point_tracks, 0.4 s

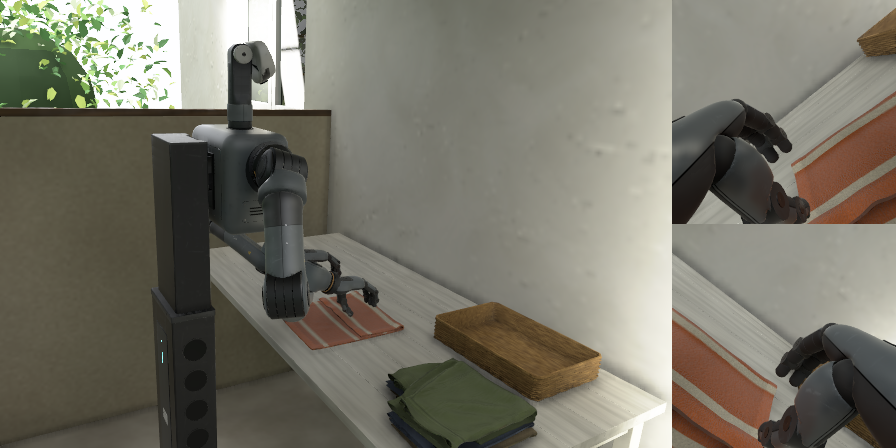R 68 241 1602, 33 83 45, 80 -50 33, 50, tips 17 14 124, 27 80 125, 6 80 124, -16 80 121. L -26 183 1799, 35 84 41, -83 48 -28, 50, tips 17 -13 124, 27 -80 124, 6 -80 124, -16 -80 121. Base. Camera 1548, 4 -96 -27
0: (345.0, 272.7, 1.547)
1: (348.6, 311.3, 1.590)
2: (367.3, 298.3, 1.613)
3: (0.017, 0.014, 0.124)
4: (0.027, 0.080, 0.125)
5: (0.006, 0.080, 0.124)
6: (-0.016, 0.080, 0.121)
10: (313.9, 248.4, 1.750)
11: (318.3, 283.6, 1.789)
12: (335.9, 272.8, 1.809)
13: (0.017, -0.013, 0.124)
14: (0.027, -0.080, 0.124)
15: (0.006, -0.080, 0.124)
16: (-0.016, -0.080, 0.121)
base: (0.000, 0.000, 0.000)

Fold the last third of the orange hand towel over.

0: (345.4, 267.0, 1.544)
1: (347.0, 306.5, 1.583)
2: (366.2, 294.5, 1.608)
3: (0.017, 0.013, 0.124)
4: (0.026, 0.080, 0.125)
6: (-0.015, 0.080, 0.121)
10: (314.3, 243.4, 1.745)
11: (316.6, 279.3, 1.782)
12: (334.8, 269.5, 1.804)
14: (0.027, -0.081, 0.124)
